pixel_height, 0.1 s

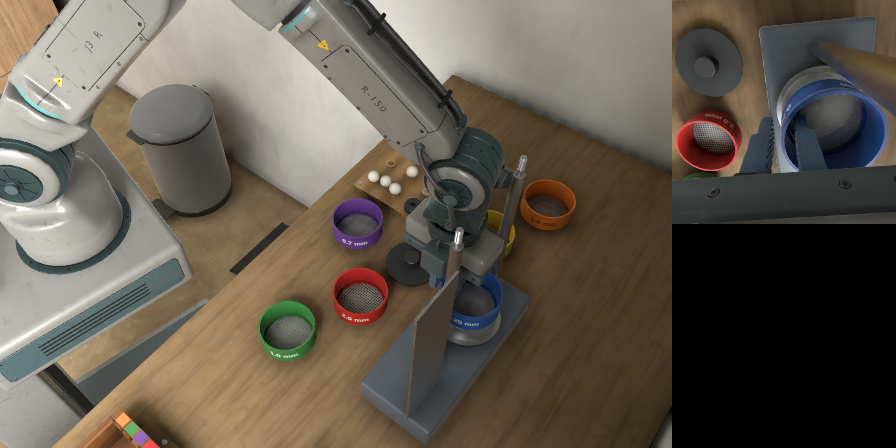R 107 724 451, -1 100 -1, 76 0 -65, 18. Base. Camera 822, -4 79 61, 100 5 0

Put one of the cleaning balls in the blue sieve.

R445280103 B500500500
